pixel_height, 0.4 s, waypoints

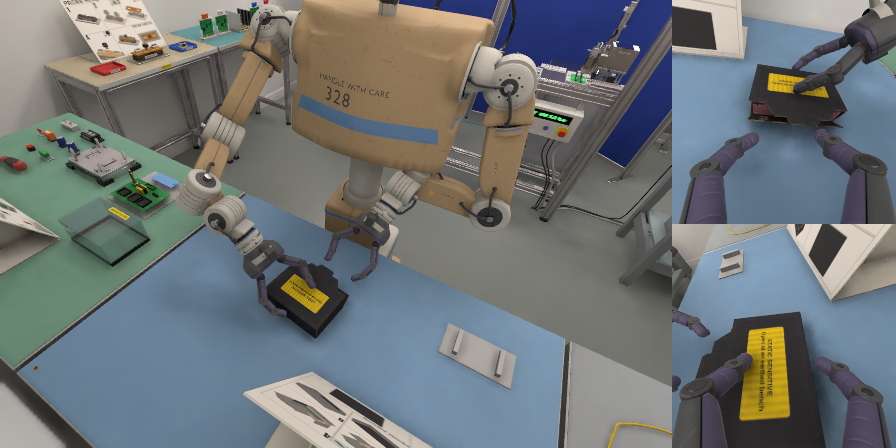R -52 635 418, 63 68 -38, -66 21 -72, 72, tips 0 -45 147, 0 44 146. L 55 628 504, -57 62 -55, -79 -21 58, 63, tips 0 43 147, 0 -37 146. Base. Camera 682, 4 69 72, 100 -6 0

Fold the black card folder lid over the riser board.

R296299036499500501501t500500499 L342266055502496501498t500496500i500498501
